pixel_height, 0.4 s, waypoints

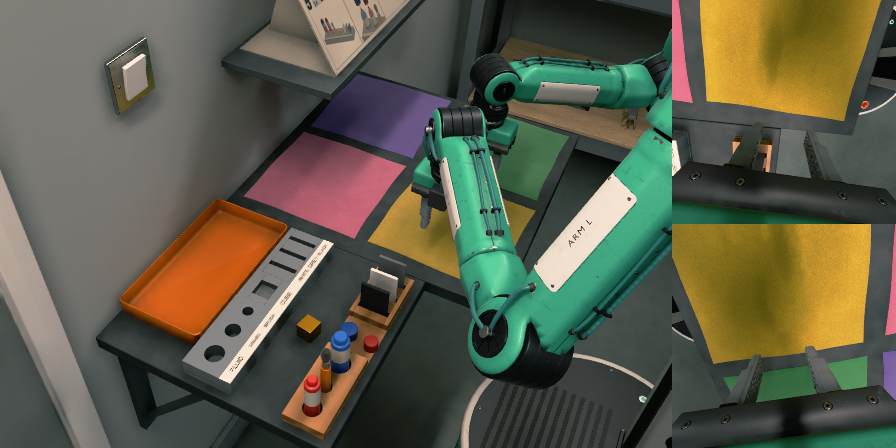R 297 882 1079, 1 100 1, -88 1 48, 51. L 201 851 883, 1 100 1, 86 0 -52, 50. Base. Camera 947, 1 69 72, 100 -2 0

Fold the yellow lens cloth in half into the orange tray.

R476171060500501500500 L438228063500498500500 B500500500
